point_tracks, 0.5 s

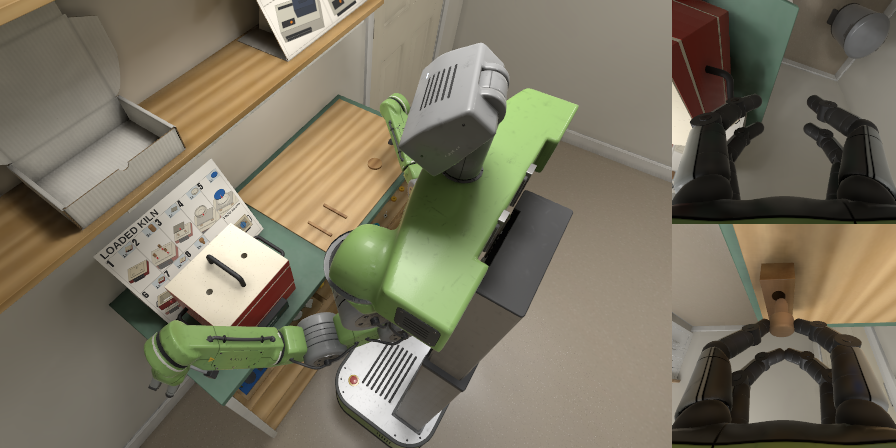R 277 -348 1464, 36 7 93, -81 -46 35, 22, tips 19 -21 147, 18 17 146, -18 6 142, -18 -6 142. L -366 327 889, -33 44 84, -31 79 -53, 49, tips 19 33 147, 18 -33 146, -18 -32 146, -18 33 147. Base. Camera 1116, -3 -57 -82
0: (402.0, 120.7, 1.353)
1: (413.2, 132.8, 1.457)
2: (403.5, 128.6, 1.472)
3: (0.019, -0.021, 0.147)
4: (0.018, 0.017, 0.146)
5: (-0.018, 0.006, 0.142)
6: (-0.018, -0.006, 0.142)
10: (174.2, 358.3, 0.789)
11: (167.0, 381.1, 0.871)
12: (183.0, 351.3, 0.908)
13: (0.019, 0.033, 0.147)
14: (0.018, -0.033, 0.146)
15: (-0.018, -0.032, 0.146)
16: (-0.018, 0.033, 0.147)
base: (0.000, 0.000, 0.000)

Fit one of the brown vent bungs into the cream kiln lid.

0: (384.1, 115.9, 1.304)
1: (393.7, 129.5, 1.413)
2: (386.8, 127.6, 1.422)
3: (0.019, -0.015, 0.145)
4: (0.018, 0.010, 0.143)
5: (-0.018, 0.013, 0.144)
6: (-0.018, -0.012, 0.144)
10: (174.1, 358.5, 0.788)
11: (167.0, 381.3, 0.870)
12: (183.1, 351.3, 0.907)
14: (0.018, -0.032, 0.146)
